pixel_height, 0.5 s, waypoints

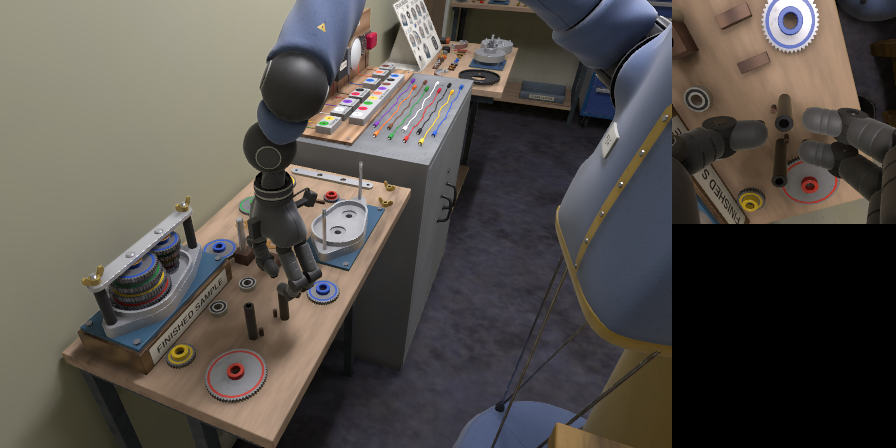R -97 564 613, -1 100 1, 68 1 -74, 26, tips 0 -25 159, 15 24 160, -15 24 160. Base. Camera 656, 0 58 81, 100 0 0

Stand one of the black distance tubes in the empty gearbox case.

R281295055499499499501t500500500i500500500m500500500 B500500500
